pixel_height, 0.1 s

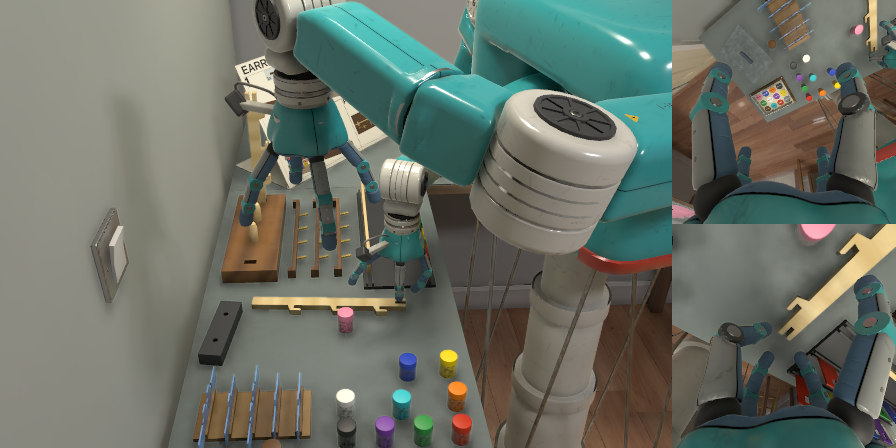R 93 753 971, -1 100 -2, 11 2 99, 39, tips 0 -26 123, 85 0 115, 0 26 123, -26 0 123. L -39 384 644, 0 100 0, -28 0 96, 126, tips 0 73 123, 73 0 123, 0 -73 123, -73 0 123. Base. Camera 812, -2 54 84, 100 3 0

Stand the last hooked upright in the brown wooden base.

R400284059500498500499t500501500i473500508m500499500r501500500 L310204428 B500500500
